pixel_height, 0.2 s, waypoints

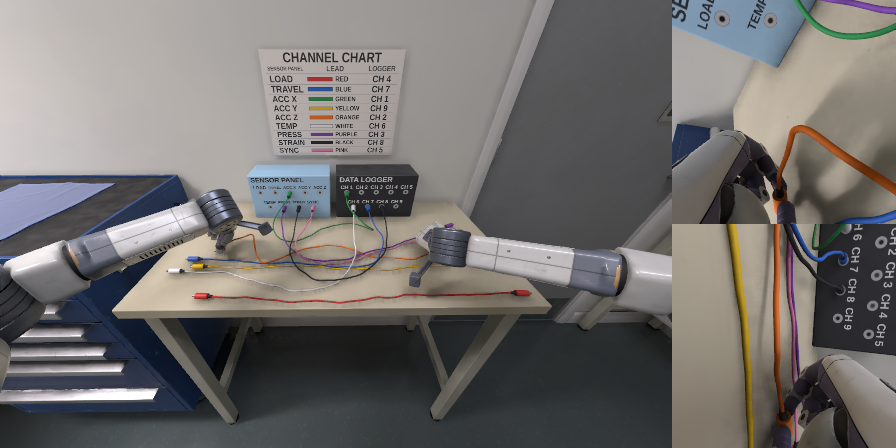R 303 427 499, 67 67 32, -43 0 90, 2, tips 18 34 105, 19 59 108, 6 43 70, -10 40 62, -21 40 56. L -330 420 497, -43 90 -7, 16 -1 -99, 2, tips 18 -34 106, 18 -58 108, 7 -44 70, -10 -40 62, -21 -39 56. Base. Head 0 34. Camera 431, 0 55 83, 100 0 0

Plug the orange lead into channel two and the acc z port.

R439234054500487500498t500502500i501496499m500500495r500500496l500500497 L221232062504522505498t500492497i501509496m500500496r500499496l500500497 B500501500 E501501
